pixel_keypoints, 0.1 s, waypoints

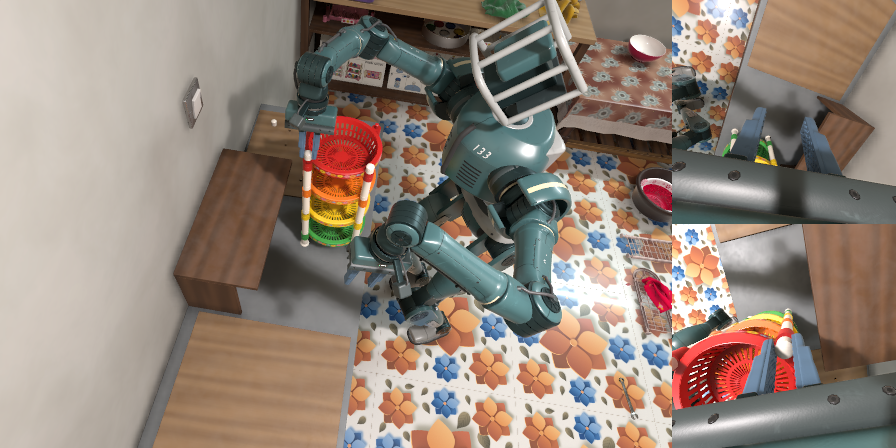R -66 -171 1067, -11 70 71, -99 -15 0, 19. L 49 111 897, -32 53 78, -95 -15 -28, 40. Base. Camera 1219, 8 -55 -83

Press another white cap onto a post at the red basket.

R474338520476403518468401518 L546536501509578501537583501 B500500500
